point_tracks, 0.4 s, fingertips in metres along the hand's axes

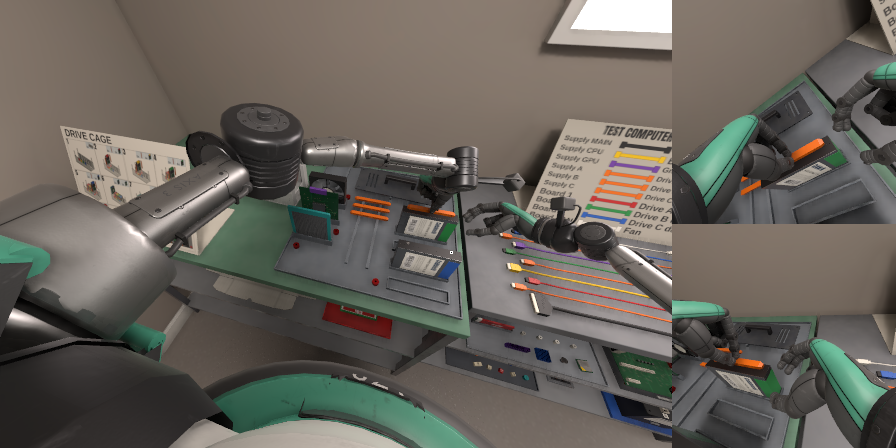R 357 1 594, -71 28 64, 27 -74 62, 36, tips 15 21 124, 24 72 125, 6 72 125, -10 40 66, -22 39 59. L 262 -47 604, 2 63 77, -23 75 -61, 0, tips 15 -39 125, 17 -52 125, 7 -44 74, -10 -41 65, -21 -39 59. Base. Head 17 49. Camera 563, -1 -64 -77
0: (526.9, 208.8, 0.517)
1: (470.9, 231.4, 0.577)
2: (468.6, 215.9, 0.611)
3 thumb: (0.015, 0.021, 0.124)
4 index: (0.024, 0.072, 0.125)
5 middle: (0.006, 0.072, 0.125)
6 ring: (-0.010, 0.040, 0.066)
7 little: (-0.022, 0.039, 0.059)
10: (448.9, 169.0, 0.512)
11: (432.4, 208.2, 0.598)
12: (432.2, 202.9, 0.610)
13 thumb: (0.015, -0.039, 0.125)
14 index: (0.017, -0.052, 0.125)
15 middle: (0.007, -0.044, 0.074)
16 ring: (-0.010, -0.041, 0.065)
17 little: (-0.021, -0.039, 0.059)
base: (0.000, 0.000, 0.000)
head: (0.288, 0.849)

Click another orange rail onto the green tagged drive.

0: (526.5, 208.7, 0.519)
1: (470.8, 231.3, 0.578)
2: (468.5, 215.8, 0.613)
10: (445.7, 175.9, 0.527)
11: (429.9, 213.4, 0.612)
12: (429.6, 208.1, 0.625)
13 thumb: (0.016, -0.051, 0.120)
14 index: (0.019, -0.040, 0.121)
15 middle: (0.007, -0.044, 0.071)
16 ring: (-0.010, -0.041, 0.062)
17 little: (-0.020, -0.039, 0.057)
head: (0.287, 0.847)
